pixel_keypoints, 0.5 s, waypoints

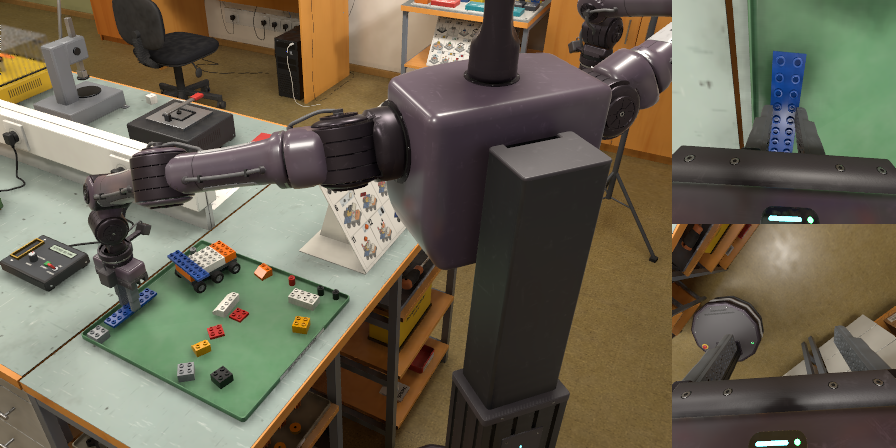R 578 -246 1495, 3 82 57, 95 -20 25, 110. L -454 172 1410, 2 82 57, 84 29 -45, 24. Base. Camera 970, -3 -82 -57

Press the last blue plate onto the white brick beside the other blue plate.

R755268500721349500768335500 L305494497319561504310561491 B500500500
